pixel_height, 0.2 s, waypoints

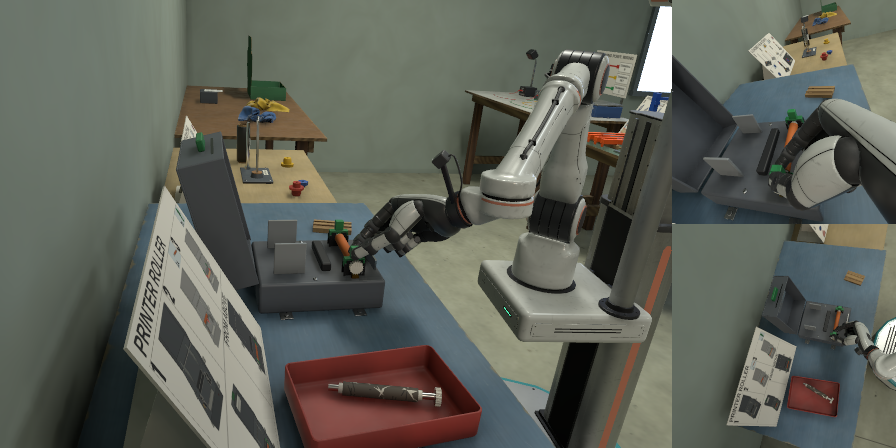R 75 414 930, -75 64 -16, -15 7 99, 0, tips 24 52 176, 23 78 177, 9 64 89, -14 61 80, -31 59 72. Camera 527, 3 37 93, 100 -7 0

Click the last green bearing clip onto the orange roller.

R356256097501500498501t502533486i506468485m500500500r500500500l501500500
